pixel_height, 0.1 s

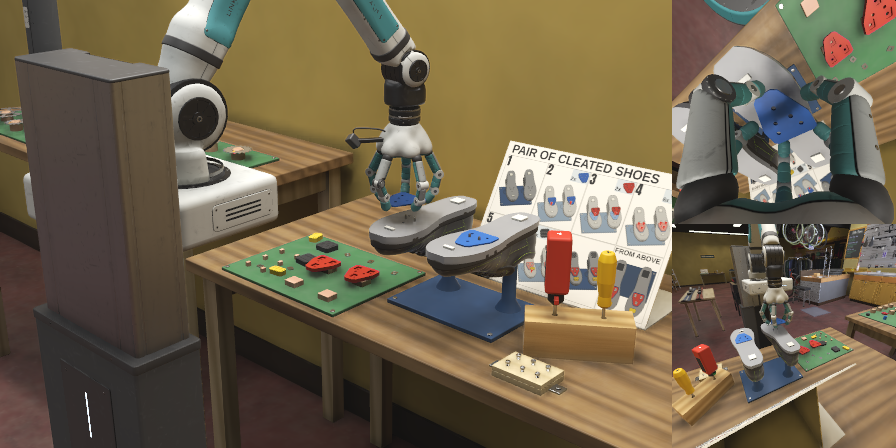R 120 584 1712, -1 100 0, 70 0 71, 79, tips 0 -48 147, 42 -14 146, 29 39 146, -27 38 146, -41 -13 146. Base. Camera 809, -1 35 94, 100 2 0

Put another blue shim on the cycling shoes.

R410201219500500499485t500504500i500500500m498496499r501498500l499499500
